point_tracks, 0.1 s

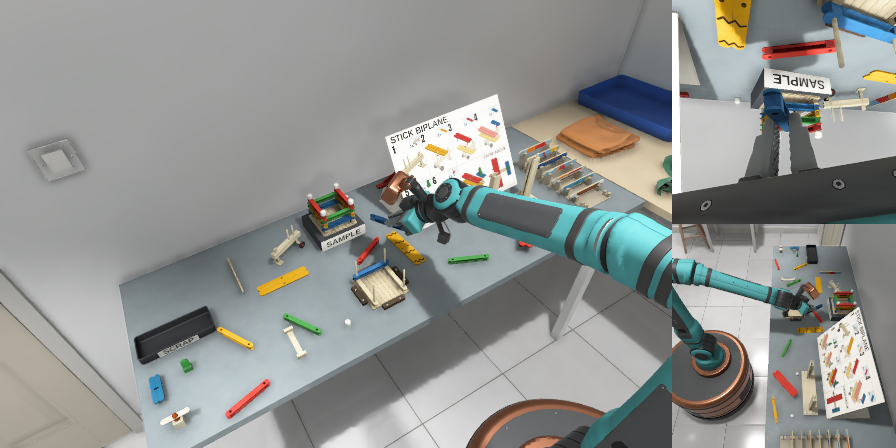R 149 -10 1127, -55 19 81, -51 69 -51, 11. Base. Camera 902, -9 -73 -67
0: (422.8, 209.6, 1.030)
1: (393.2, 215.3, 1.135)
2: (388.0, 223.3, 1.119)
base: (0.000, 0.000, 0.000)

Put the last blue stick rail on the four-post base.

0: (430.6, 212.0, 1.001)
1: (394.2, 223.9, 1.092)
2: (392.5, 229.9, 1.080)
